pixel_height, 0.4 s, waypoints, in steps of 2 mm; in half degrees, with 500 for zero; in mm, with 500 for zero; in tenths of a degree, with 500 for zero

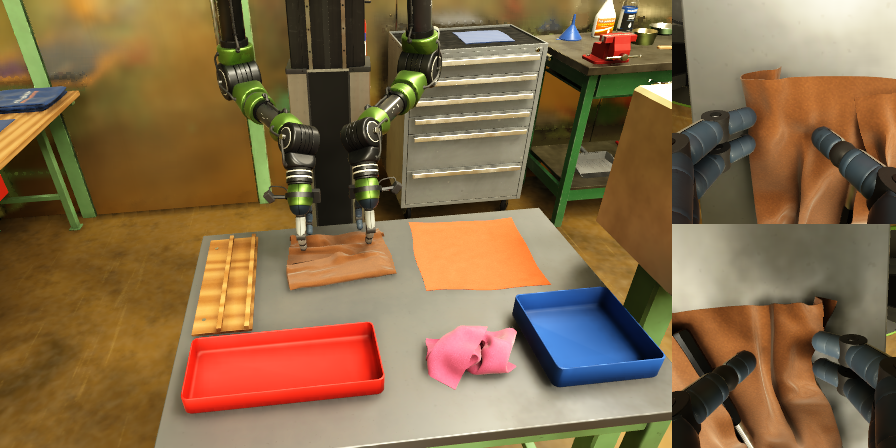R -104 675 996, 0 100 5, 1 -5 100, 42, tips 0 -30 146, 12 29 146, -12 29 147. L 49 681 1023, -1 100 5, 13 5 -99, 42, tips 0 30 146, 12 -29 146, -12 -29 146. Base. Camera 1560, -2 54 84, 100 4 0

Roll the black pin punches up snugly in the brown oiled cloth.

R303242436500500500501t500500500i500500500m500500500 L366234434500500500499t500500500i500500500m500500500 B500500500
